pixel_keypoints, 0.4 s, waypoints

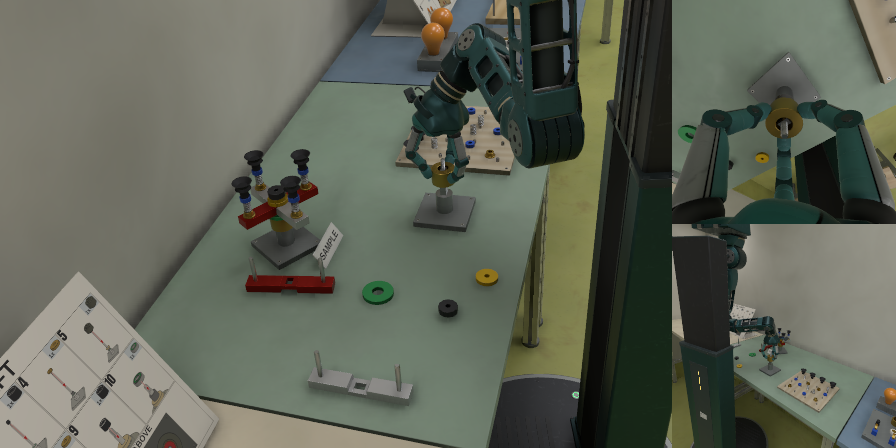R 197 -100 1414, 11 80 59, 99 -11 -5, 36, tips 0 -26 152, 23 13 152, -23 13 152. Base. Camera 877, -12 -80 -59

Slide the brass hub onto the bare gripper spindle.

R604351511595436510616433510t500523489i473488486m526489486 B500500500
